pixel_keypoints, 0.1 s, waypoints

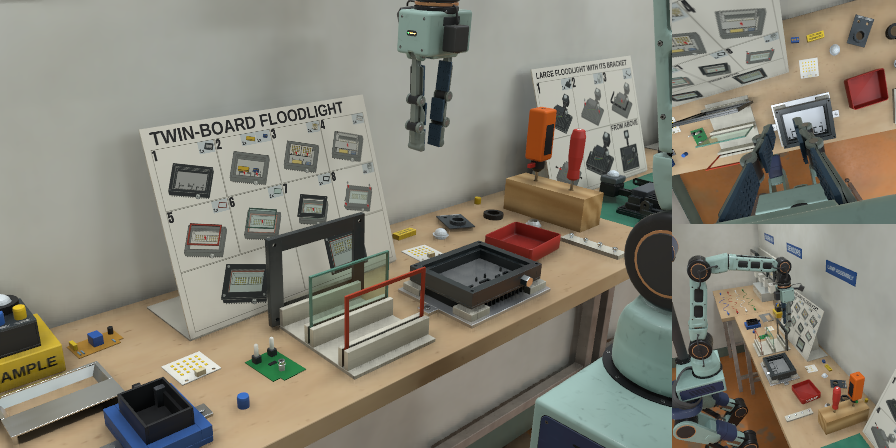R 139 -138 1010, -2 92 38, 76 -23 61, 31. Base. Camera 483, 0 -94 -35

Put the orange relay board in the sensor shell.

R562260480550385480570379475 B500500500
